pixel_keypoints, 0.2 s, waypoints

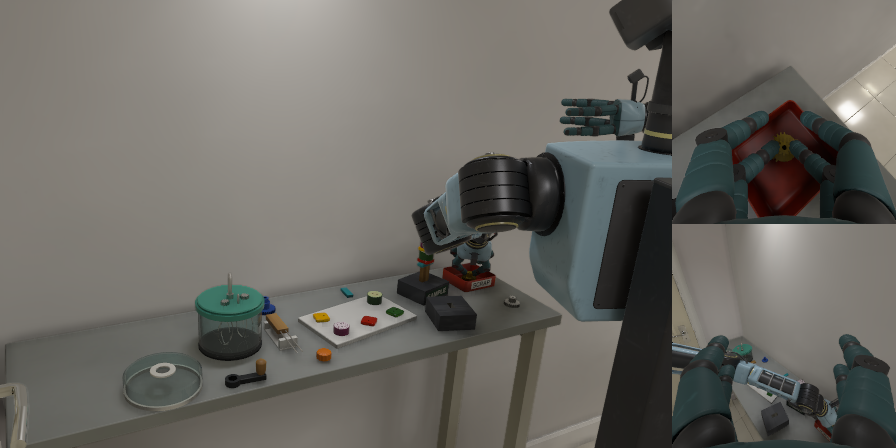R 467 -215 1218, -96 -7 27, 28 -32 91, 112, tips 19 -66 131, 19 66 131, -19 66 131, -19 -66 131. L 352 109 1602, 7 53 84, 98 10 -15, 32, tips 19 24 131, 19 -24 131, -19 -12 131, -19 13 131. Base. Camera 648, 5 -94 -33

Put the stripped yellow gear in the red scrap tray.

R796340500733347500729331500 L637527500640563501623560500t500500500i500500500m500509496r500491497
